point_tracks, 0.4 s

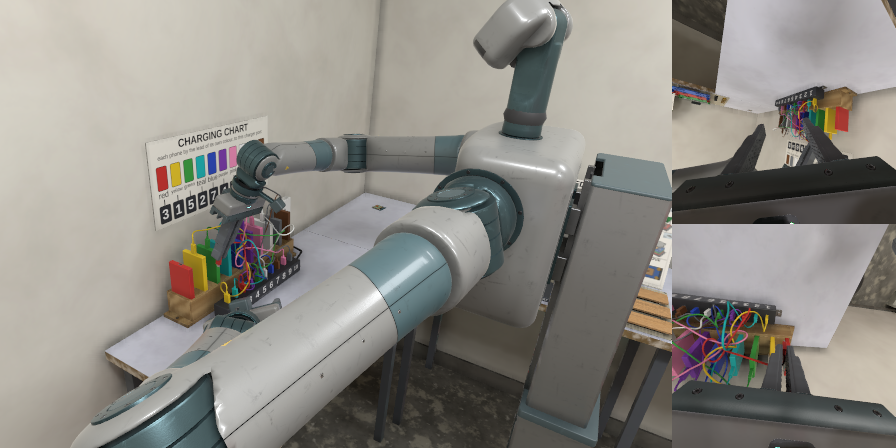R -279 69 1088, -43 80 43, -47 21 -86, 7. L -157 174 919, -1 0 100, -97 24 -1, 69. Base. Camera 733, 6 -91 -41
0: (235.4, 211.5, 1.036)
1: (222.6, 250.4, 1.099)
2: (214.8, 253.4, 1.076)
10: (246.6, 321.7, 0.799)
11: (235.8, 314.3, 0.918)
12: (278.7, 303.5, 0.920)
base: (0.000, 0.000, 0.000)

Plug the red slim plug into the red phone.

0: (202.9, 211.2, 1.020)
1: (191.8, 245.2, 1.096)
2: (185.4, 248.2, 1.080)
10: (247.5, 327.5, 0.785)
11: (234.8, 318.3, 0.903)
12: (278.3, 306.2, 0.906)
